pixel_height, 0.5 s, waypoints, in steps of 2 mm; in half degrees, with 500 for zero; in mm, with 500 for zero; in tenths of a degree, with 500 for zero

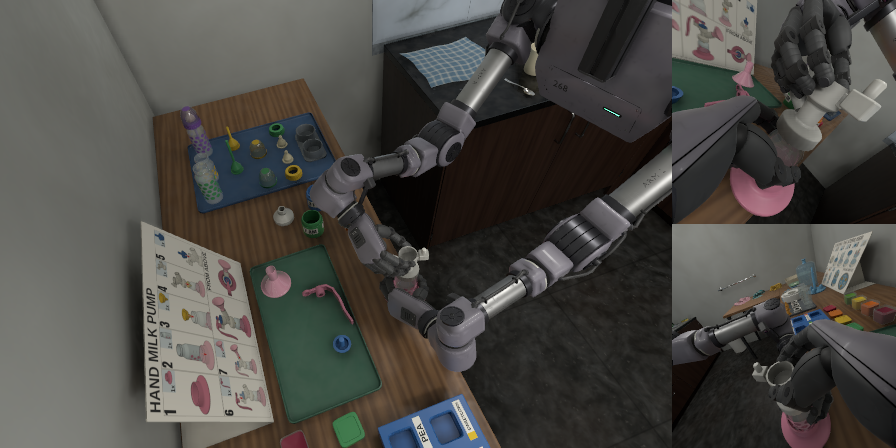R 105 744 474, 81 58 -3, -4 0 -100, 34, tips 15 22 124, 23 70 125, 5 71 125, -12 64 121, -32 66 109. L 111 850 479, 16 42 90, 98 0 -17, 46, tips 14 -16 124, 23 -77 126, 5 -78 126, -11 -40 64, -27 -37 58. Base. Camera 1733, -6 79 61, 100 7 0

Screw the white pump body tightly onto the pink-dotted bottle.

R407254494500565500485t505544481i498474491m500484494r500495498l497497499 L405276442499453500484t502479496i499511498m500512497r500500497l500500496 B500500500
